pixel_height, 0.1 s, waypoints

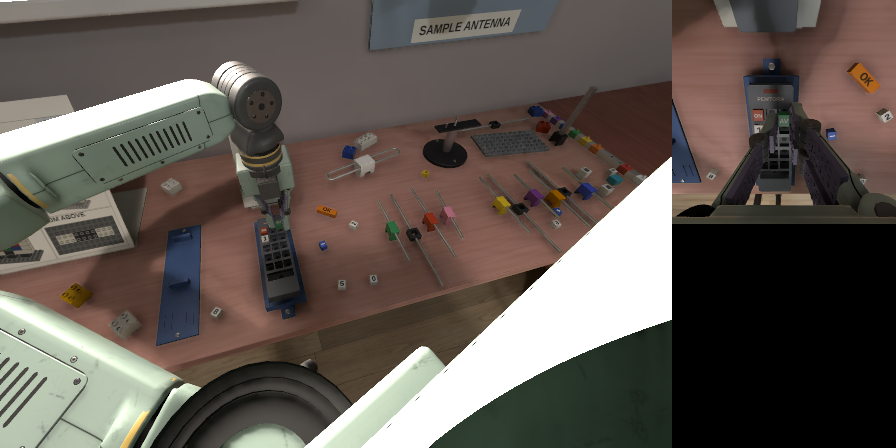R -115 429 362, 0 100 0, 96 0 27, 13. Base. Camera 495, 0 78 63, 100 0 0

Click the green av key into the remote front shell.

R277219060500500500495 B501499500
